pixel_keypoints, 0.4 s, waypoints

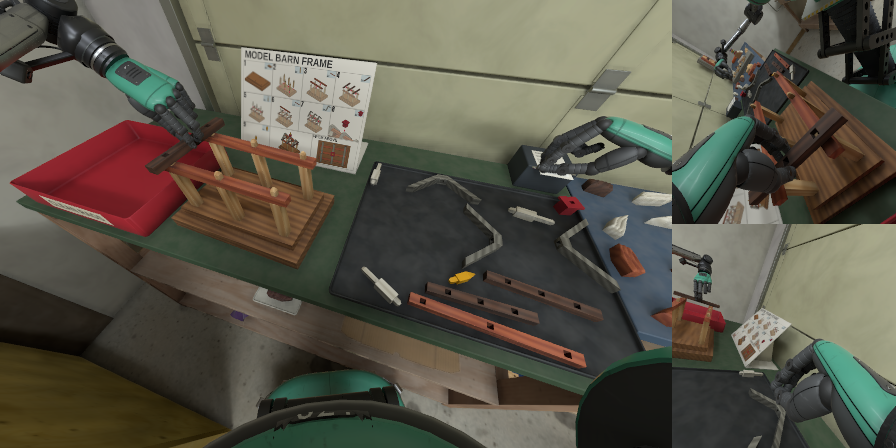R 382 -107 406, -59 29 75, -46 -89 -3, 0, tips 15 42 121, 24 47 124, 6 47 123, -10 41 59, -21 40 54. L -317 -181 470, 13 48 87, -90 -30 31, 14, tips 15 -37 125, 21 -67 128, 3 -66 128, -10 -41 66, -22 -39 59. Base. Camera 447, 1 -62 -78

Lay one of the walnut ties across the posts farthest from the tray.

R817350503709418502705403502t500495501i500502501m499503501r500502496l500502496 L301292527348376516356378526t500478491i500510498m501511496l500500500 B500500500
